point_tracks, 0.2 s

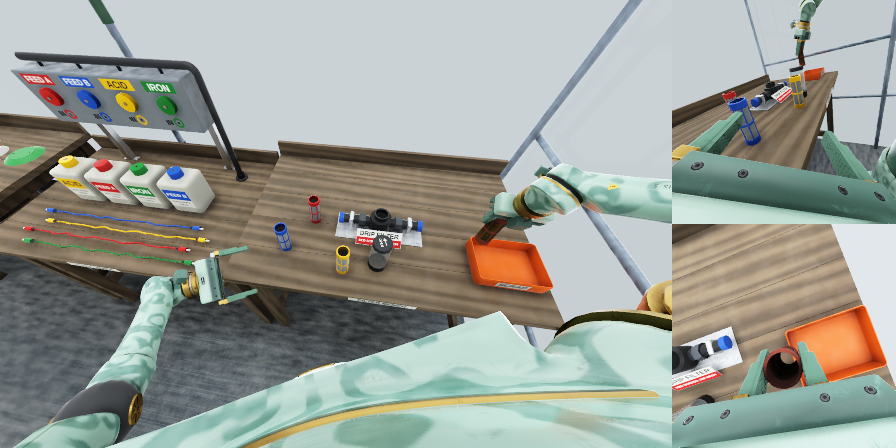R 434 -9 607, 11 26 96, 96 21 -16, 38. L -244 128 623, 94 -22 25, 27 95 -17, 110. Base. Camera 658, 0 -60 -80
0: (526.9, 204.9, 0.492)
1: (483.7, 217.4, 0.612)
2: (506.9, 221.9, 0.602)
10: (199.8, 281.4, 0.592)
11: (251.9, 292.4, 0.611)
12: (242.4, 246.4, 0.634)
base: (0.000, 0.000, 0.000)

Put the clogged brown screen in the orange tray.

0: (552.3, 215.5, 0.486)
1: (506.8, 225.3, 0.606)
2: (528.9, 231.4, 0.594)
10: (199.8, 281.4, 0.592)
11: (251.8, 292.4, 0.612)
12: (242.4, 246.4, 0.634)
